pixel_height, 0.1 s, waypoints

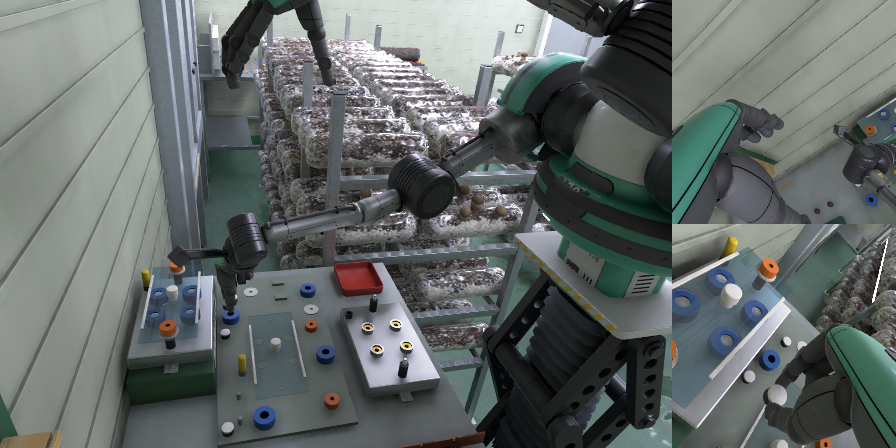R -173 561 687, -2 100 -1, -39 0 92, 7, tips 15 31 124, 15 61 125, 7 45 63, -11 42 56, -22 42 51. L -59 115 576, 0 100 0, 98 0 22, 96, tips 15 12 123, 21 -106 124, 4 -106 125, -13 -107 122, -28 -104 102. Base. Camera 720, 3 48 87, 100 -6 0

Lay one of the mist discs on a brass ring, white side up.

R233298162500483500493t501512497i502490497m500500500r500500500l501499501 L282074606500500500500 B500500500
